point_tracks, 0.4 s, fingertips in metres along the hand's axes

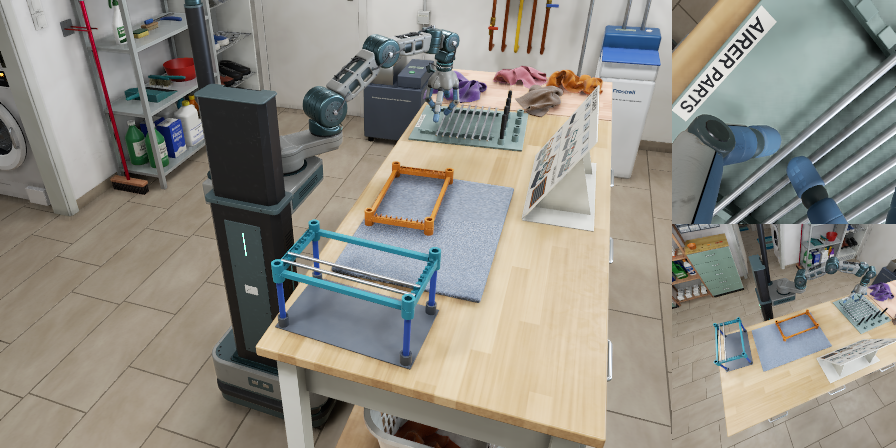R 398 -427 2228, 4 84 54, 95 14 -28, 14, tips 0 -17 157, 124 0 138, 0 17 157, -124 0 138. Base. Camera 1812, -4 -84 -55
0: (442.7, 78.6, 2.163)
1: (436.1, 109.2, 2.233)
2: (445.2, 110.0, 2.223)
3 thumb: (0.000, -0.017, 0.157)
4 index: (0.124, 0.000, 0.138)
5 middle: (0.000, 0.017, 0.157)
6 ring: (-0.124, 0.000, 0.138)
base: (0.000, 0.000, 0.000)

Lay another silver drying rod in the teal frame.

0: (443.5, 84.5, 2.176)
1: (437.1, 114.7, 2.246)
2: (446.1, 115.5, 2.236)
3 thumb: (0.000, -0.016, 0.158)
6 ring: (-0.123, 0.000, 0.139)
